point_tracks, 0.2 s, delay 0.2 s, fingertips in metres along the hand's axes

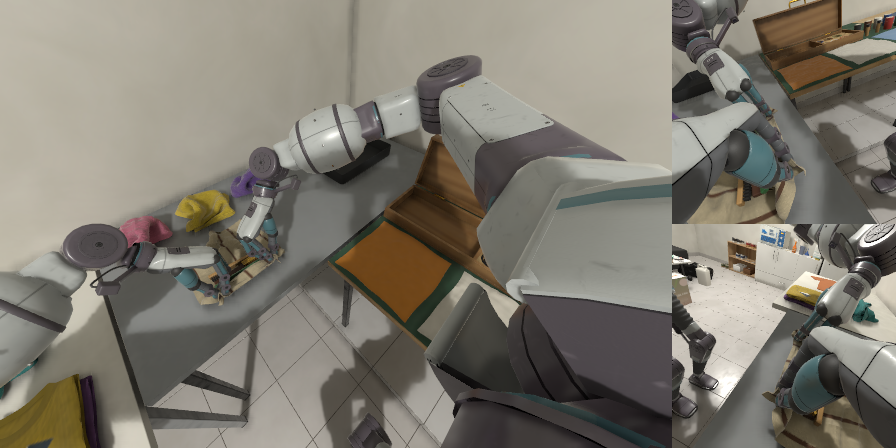R -191 87 653, 22 79 57, -68 54 -49, 0, tips 19 48 154, 26 65 155, 6 63 155. L -305 171 579, 20 80 57, -74 50 -45, 0, tips 22 -51 154, 31 -70 155, 5 -64 155. Base. Head -45 48. Camera 1407, 0 -67 -74
0: (251.6, 219.9, 0.584)
1: (272.2, 250.8, 0.658)
2: (266.5, 255.0, 0.648)
3 thumb: (0.019, 0.048, 0.154)
4 index: (0.026, 0.065, 0.155)
5 middle: (0.006, 0.063, 0.155)
10: (190.8, 255.8, 0.511)
11: (213.2, 291.6, 0.574)
12: (220.8, 286.7, 0.583)
13 thumb: (0.022, -0.051, 0.154)
14 index: (0.031, -0.070, 0.155)
15 middle: (0.005, -0.064, 0.155)
base: (0.000, 0.000, 0.000)
head: (-0.784, 0.839)

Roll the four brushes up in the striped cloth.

0: (247.2, 216.5, 0.601)
1: (269.5, 248.4, 0.666)
2: (263.7, 252.4, 0.656)
3 thumb: (0.024, 0.076, 0.143)
4 index: (0.028, 0.045, 0.148)
5 middle: (0.007, 0.054, 0.151)
10: (187.4, 250.8, 0.527)
11: (211.1, 288.2, 0.582)
12: (218.5, 283.2, 0.591)
13 thumb: (0.024, -0.077, 0.143)
14 index: (0.029, -0.054, 0.149)
15 middle: (0.006, -0.055, 0.151)
